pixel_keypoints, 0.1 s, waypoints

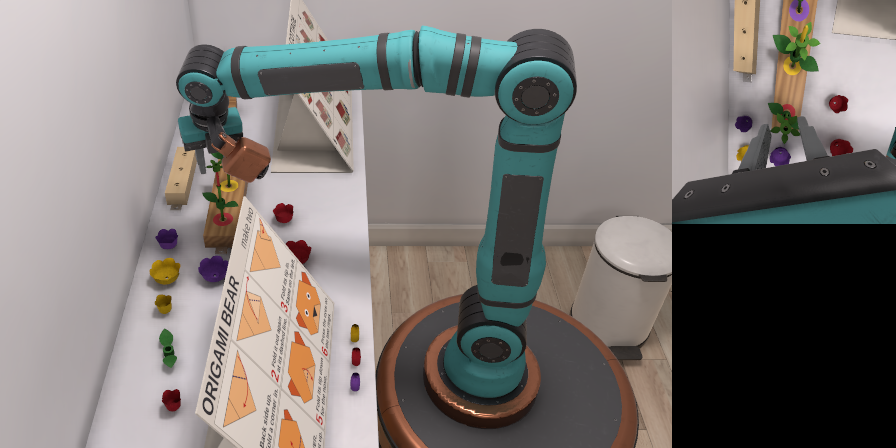R -238 -118 1425, -6 61 79, 94 -22 24, 38. Base. Camera 1048, 0 -74 -67

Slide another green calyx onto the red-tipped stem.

R375354508366424507392416506 B500500500
